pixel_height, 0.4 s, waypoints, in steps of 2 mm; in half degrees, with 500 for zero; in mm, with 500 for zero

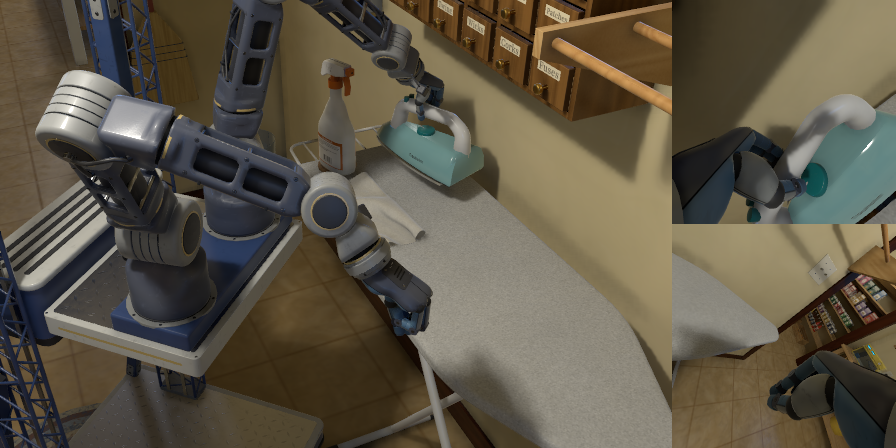R 84 726 787, 0 100 0, 92 0 -39, 0, tips 11 33 104, 16 41 105, 5 36 60, -8 34 54. L 190 773 1534, -1 100 9, -78 5 -62, 18, tips 12 -21 104, 15 -52 105, 3 -53 105, -11 -54 102. Camera 1825, -1 57 82, 100 2 0

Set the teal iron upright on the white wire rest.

R405327550t501504499i500501500m500500500r500500500 L405092529500490500485t501470488i501519492m501509496r501505498
